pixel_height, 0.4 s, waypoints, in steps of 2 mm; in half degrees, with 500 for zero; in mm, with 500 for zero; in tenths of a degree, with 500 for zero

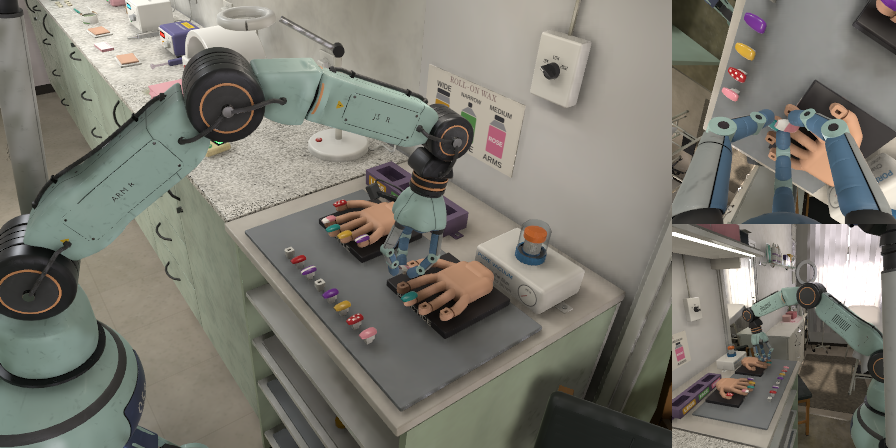R 117 638 776, -19 97 -13, 82 23 52, 18, tips 0 -21 147, 14 6 148, -14 7 147. Base. Camera 1619, 0 58 82, 100 1 0

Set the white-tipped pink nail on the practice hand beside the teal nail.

R403272481500500500499t500500499i499500499m501500499 B500500500
